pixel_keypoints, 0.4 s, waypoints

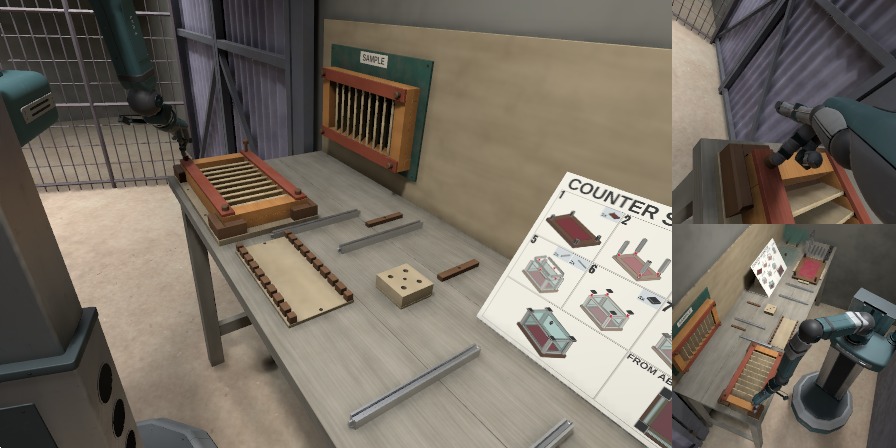R -463 -213 1160, -1 78 63, 17 -62 77, 0, tips 52 87 90, 16 56 127, 6 44 74. Base. Camera 482, 3 -87 -49

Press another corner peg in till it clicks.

R337344506346402505349397505t479458489i497487495m500500500 B500500500
